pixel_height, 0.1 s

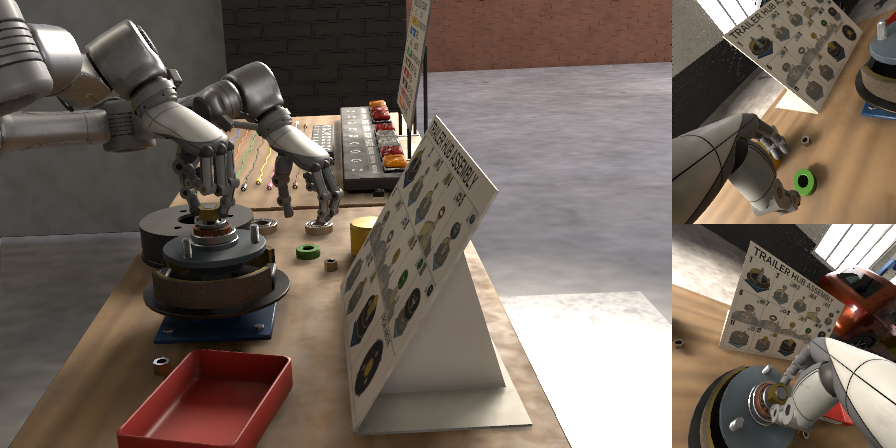R -189 316 1110, 0 100 0, 87 0 -49, 17, tips 15 27 134, 16 74 136, 7 47 80, -10 44 71. L -70 408 1362, -1 100 0, -87 -1 50, 54, tips 13 -15 134, 26 -86 136, 7 -86 135, -11 -43 71. Base. Camera 487, -1 30 95, 100 4 0

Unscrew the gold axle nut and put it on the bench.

R208204171499494499484t501507498i501492498m500500499r500500498 L304212080500500500499t500500500i500501500m500500500r500500500 B500500500
